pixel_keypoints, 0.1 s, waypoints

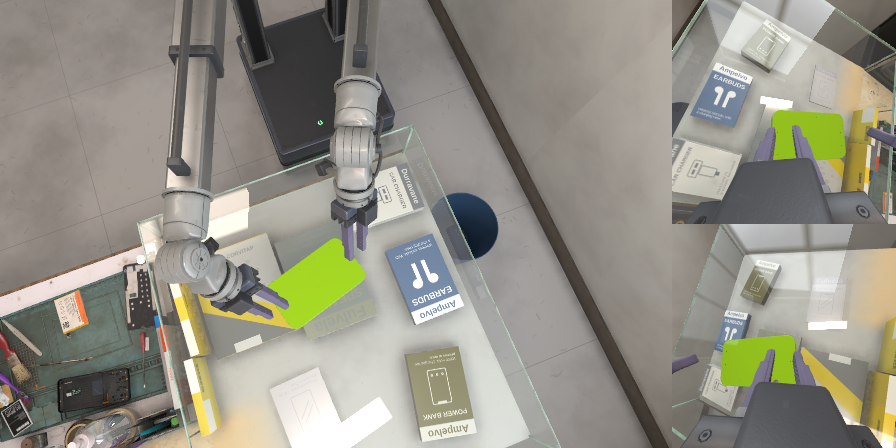R -114 158 881, 47 43 77, -82 54 20, 26. L 37 48 909, 4 70 71, -70 53 -48, 24. Camera 1013, 0 -24 -97

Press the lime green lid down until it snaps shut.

R388603497447617492413649501 L525457503512544493540509512
